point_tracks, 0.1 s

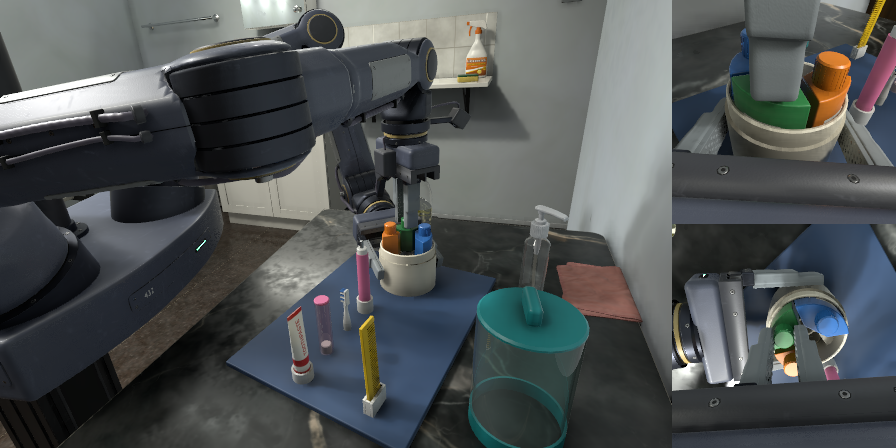R 112 -11 630, 8 91 40, 35 35 -87, 18. L 115 64 631, 27 60 -76, -96 17 -20, 89. Base. Camera 365, -8 -91 -41
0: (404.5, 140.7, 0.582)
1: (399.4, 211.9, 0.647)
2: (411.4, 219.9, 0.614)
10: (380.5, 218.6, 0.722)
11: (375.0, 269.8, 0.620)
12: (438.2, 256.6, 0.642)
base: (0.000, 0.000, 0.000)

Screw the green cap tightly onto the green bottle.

0: (404.5, 140.5, 0.582)
1: (405.0, 212.2, 0.643)
2: (405.2, 219.4, 0.617)
10: (380.3, 218.7, 0.722)
11: (377.4, 269.3, 0.620)
12: (436.1, 257.0, 0.641)
